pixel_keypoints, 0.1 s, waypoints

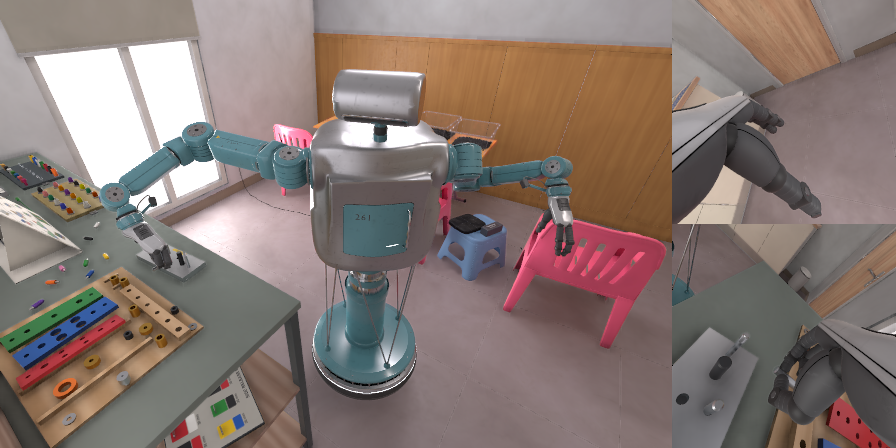R -487 121 935, 1 83 55, 77 34 -54, 0, tips 17 36 106, 19 56 108, 6 44 65. L 662 50 1030, 2 83 56, -3 -56 83, 96, tips 15 12 123, 21 -106 124, 4 -106 125. Base. Camera 676, -1 -83 -56

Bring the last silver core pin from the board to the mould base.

R312503488323553492328559487t500504498i500498499m500500500 L725473499 B500500500
